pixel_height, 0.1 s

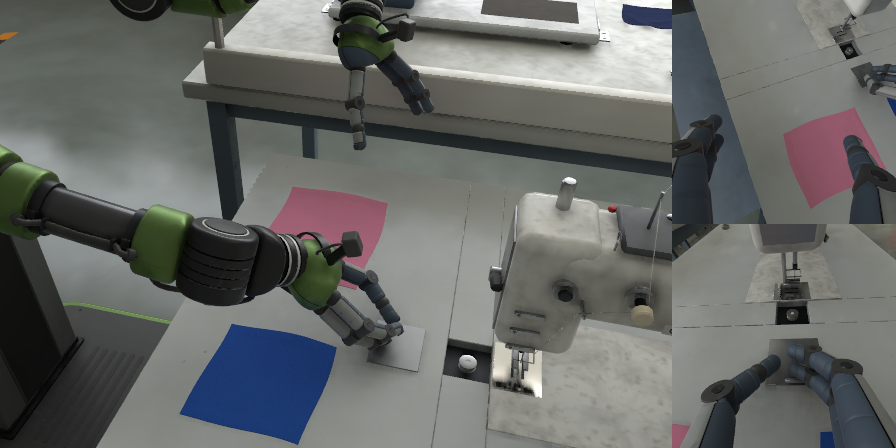R 65 585 516, 77 62 -14, -17 0 -98, 7, tips 0 -12 145, 12 11 146, -12 12 147. L 83 471 800, 36 86 -37, -66 -5 -75, 126, tips 0 75 145, 12 -74 147, -12 -74 147. Camera 611, 0 64 77, 100 -1 0

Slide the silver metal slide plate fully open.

R378324020501500501502t500500500i500501500m500503500 L391120140
